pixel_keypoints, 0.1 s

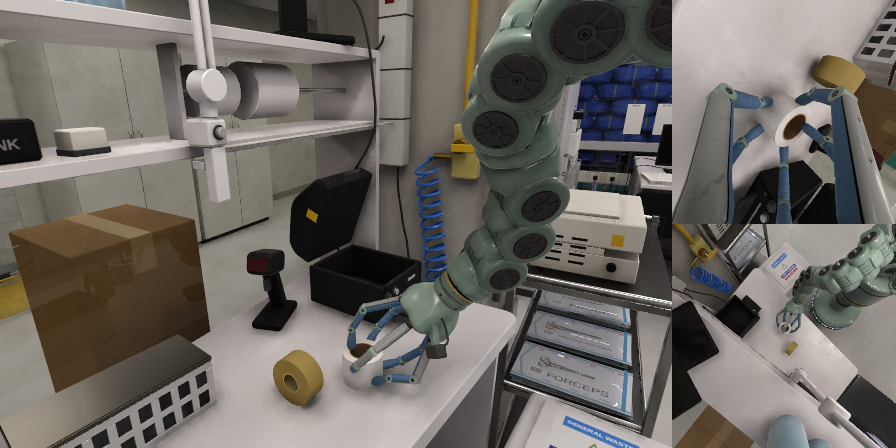R 56 238 697, -58 66 47, -35 -73 58, 60, tips 0 -36 191, 35 -11 191, 21 28 190, -22 31 191, -35 -11 191. Camera 1331, -3 -95 -31

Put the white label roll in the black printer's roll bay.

R576645500538726507524676493t500509498i485505496m493491497r510486496l513504496
